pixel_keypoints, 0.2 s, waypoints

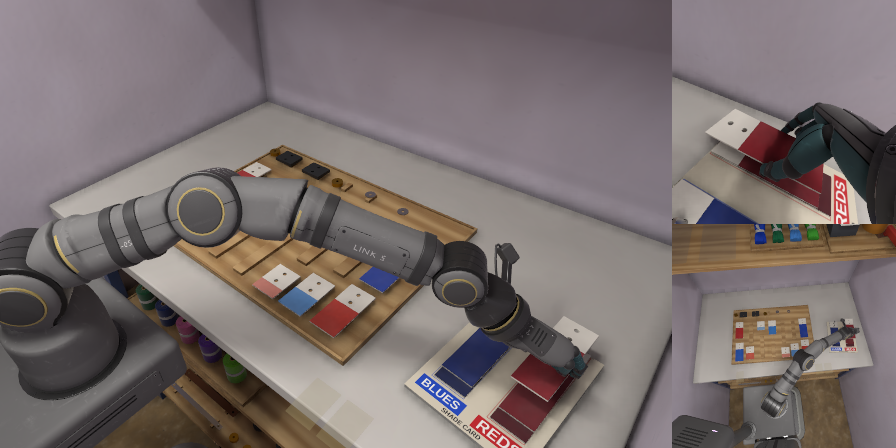R 302 189 689, 38 49 78, 69 42 -59, 33, tips 13 7 105, 13 68 105, 5 38 53. Base. Camera 651, -4 -79 -62

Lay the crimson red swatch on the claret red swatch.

R710663505701693498727717511t501516498i501484498m500500500 B500500500
